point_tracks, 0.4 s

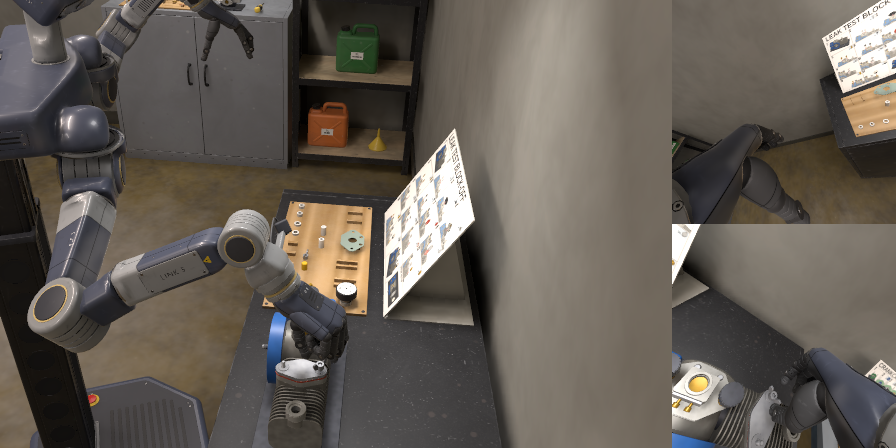R -26 205 1000, -4 85 53, 98 15 -16, 17, tips 15 24 124, 15 70 126, 6 43 74, -10 40 66, -21 39 59. L -281 -436 1616, -4 84 55, -95 14 -29, 96, tips 15 12 123, 21 -106 124, 4 -106 125, -13 -107 122, -28 -104 102. Base. Camera 887, 4 -84 -55
0: (321.0, 291.9, 0.937)
1: (307.3, 349.1, 1.003)
2: (330.1, 353.3, 0.997)
3: (0.015, 0.024, 0.124)
4: (0.015, 0.070, 0.126)
5: (0.006, 0.043, 0.074)
6: (-0.010, 0.040, 0.066)
7: (-0.021, 0.039, 0.059)
10: (223.6, 6.4, 1.551)
11: (203.4, 55.4, 1.599)
12: (248.2, 52.7, 1.633)
13: (0.015, 0.012, 0.123)
14: (0.021, -0.106, 0.124)
15: (0.004, -0.106, 0.125)
16: (-0.013, -0.107, 0.122)
17: (-0.028, -0.104, 0.102)
base: (0.000, 0.000, 0.000)

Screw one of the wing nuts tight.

0: (321.3, 292.1, 0.936)
1: (309.6, 355.8, 0.990)
2: (329.3, 346.9, 1.009)
6: (-0.010, 0.040, 0.065)
10: (224.2, 6.5, 1.551)
11: (204.0, 55.5, 1.600)
12: (248.8, 52.7, 1.634)
